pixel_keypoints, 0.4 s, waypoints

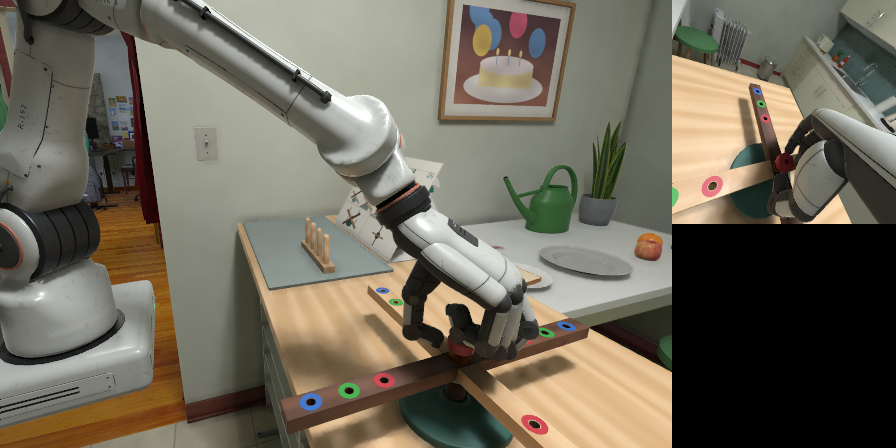R 157 164 442, -2 96 27, 94 11 -33, 23, tips 23 35 154, 24 98 157, 9 62 105, -14 58 93, -31 55 84. Base. Camera 367, 1 -96 -28

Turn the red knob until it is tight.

R634560496605693475641689522t500500500i500500500m500500500r500500500l500500500 B500500500
